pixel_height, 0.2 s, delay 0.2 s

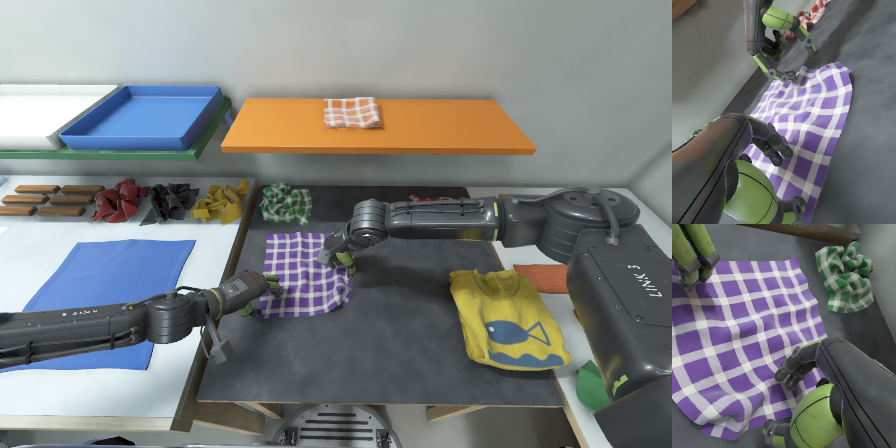R 17 565 344, 16 97 -18, -63 24 74, 41, tips 15 19 124, 24 76 125, 7 74 125, -10 40 66, -21 39 59. L -165 588 267, 15 97 18, -64 23 -74, 40, tips 15 -19 124, 24 -74 125, 6 -74 125, -10 -40 66, -22 -39 60. Base. Camera 610, 0 75 66, 100 0 0

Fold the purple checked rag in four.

R339276044525500522499t500500500i500498500m500500500r500500500l500500500 L265301020500500500502t500502500i501500500m500500501r500500500l501500500 B500500500
